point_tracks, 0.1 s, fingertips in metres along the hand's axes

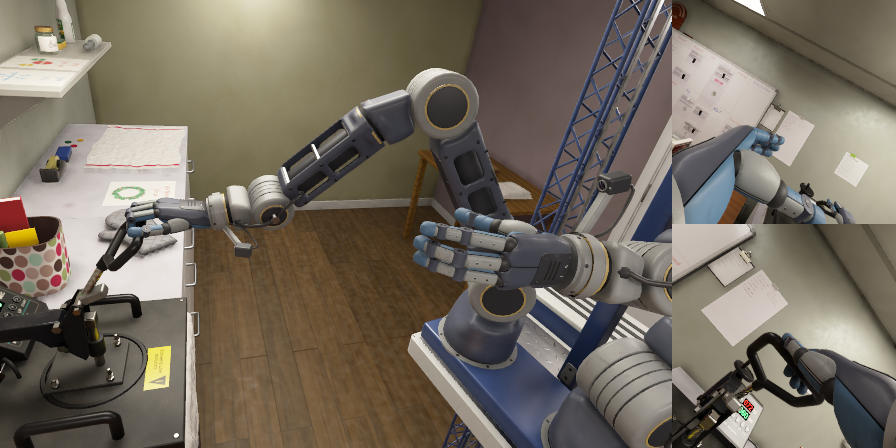R -313 35 689, -73 66 16, -62 -55 -55, 0, tips 54 81 67, 19 62 86, 4 58 86, -11 61 86. L 114 0 430, -81 -34 48, 56 -20 80, 81, tips 13 10 103, 18 -89 104, 3 -89 105, -11 -90 102. Camera 1738, 11 -86 -50
0: (193.1, 195.0, 0.669)
1: (148.8, 247.6, 0.694)
2: (138.1, 241.2, 0.683)
3 thumb: (0.054, 0.081, 0.067)
4 index: (0.019, 0.062, 0.086)
5 middle: (0.004, 0.058, 0.086)
6 ring: (-0.011, 0.061, 0.086)
10: (574.5, 269.2, 0.372)
11: (462.6, 214.4, 0.470)
12: (428.1, 234.4, 0.389)
13 thumb: (0.013, 0.010, 0.103)
14 index: (0.018, -0.089, 0.104)
15 middle: (0.003, -0.089, 0.105)
16 ring: (-0.011, -0.090, 0.102)

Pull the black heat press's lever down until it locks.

0: (207.6, 205.0, 0.686)
1: (163.0, 255.7, 0.710)
2: (152.8, 249.4, 0.699)
3 thumb: (0.054, 0.080, 0.067)
4 index: (0.019, 0.056, 0.082)
5 middle: (0.004, 0.054, 0.082)
6 ring: (-0.010, 0.055, 0.083)
10: (574.6, 269.2, 0.372)
11: (462.7, 214.3, 0.470)
12: (428.1, 234.2, 0.389)
